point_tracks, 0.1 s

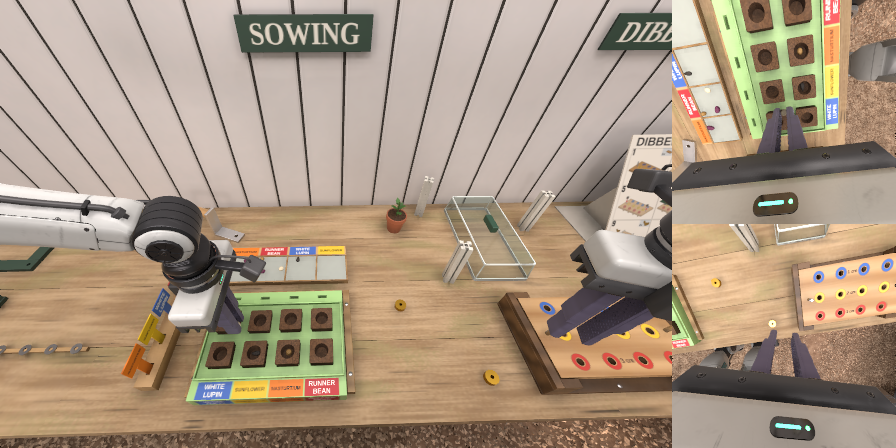R 330 147 367, 0 70 72, 96 20 -19, 27. L -189 184 492, 0 69 73, 2 73 -69, 11. Base. Head 0 46. Camera 561, 0 -69 -72
0: (644.6, 282.7, 0.281)
1: (552.9, 324.0, 0.371)
2: (591.3, 333.3, 0.362)
10: (211.2, 289.2, 0.404)
11: (231.4, 329.9, 0.481)
12: (235.4, 313.7, 0.502)
base: (0.000, 0.000, 0.000)
head: (-0.001, 0.803)

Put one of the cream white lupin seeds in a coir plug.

0: (644.5, 283.3, 0.281)
1: (552.9, 324.3, 0.372)
2: (591.3, 333.6, 0.363)
10: (190.1, 313.1, 0.387)
11: (214.1, 351.5, 0.463)
12: (218.7, 335.1, 0.483)
